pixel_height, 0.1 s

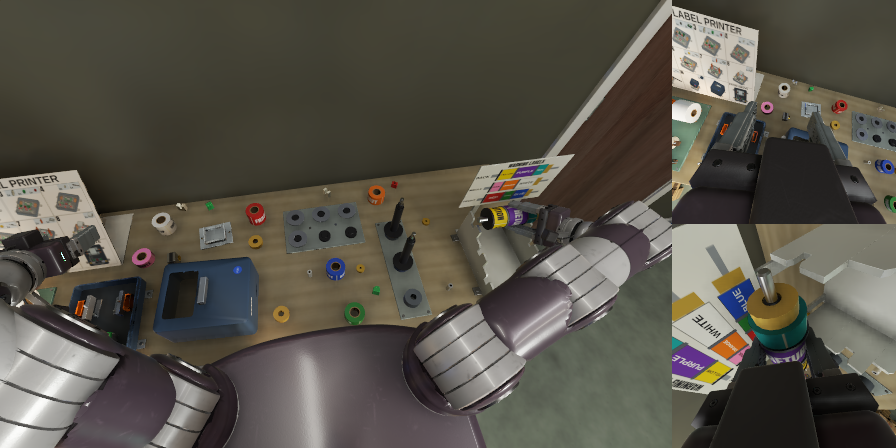R 480 732 487, -55 50 67, 9 83 -55, 54. L -499 525 298, -20 61 76, 97 1 26, 72. Base. Camera 902, 0 85 53, 100 0 0

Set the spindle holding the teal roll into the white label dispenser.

R511214169500500500491 L067238377500500500500 B500500500
